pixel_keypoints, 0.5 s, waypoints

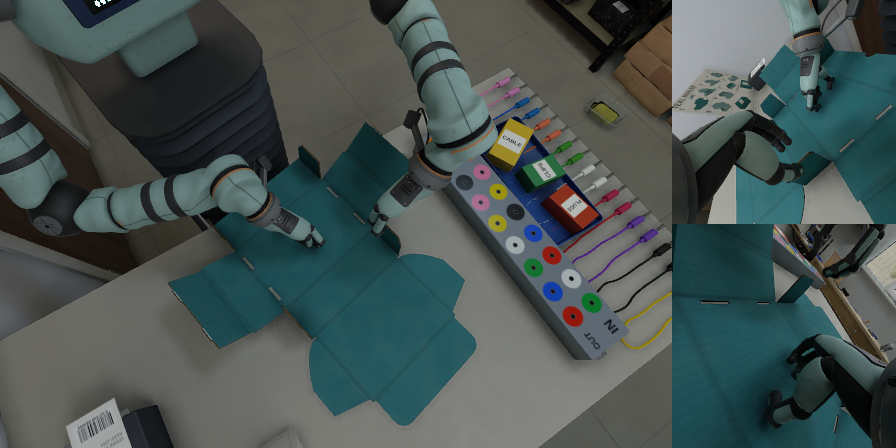R -72 28 732, 0 35 94, 89 43 -16, 27, tips 12 12 90, 13 68 90, 5 36 63. L 89 -12 633, 0 35 94, 73 -64 24, 28, tips 13 -19 104, 18 -59 105, 3 -59 105. Base. Camera 697, 0 -34 -94

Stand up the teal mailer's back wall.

R457490515452514514476531512t501498501i499500502m500500500 L563447500559480499542504501t500499499i500500500m500499500 B500500500
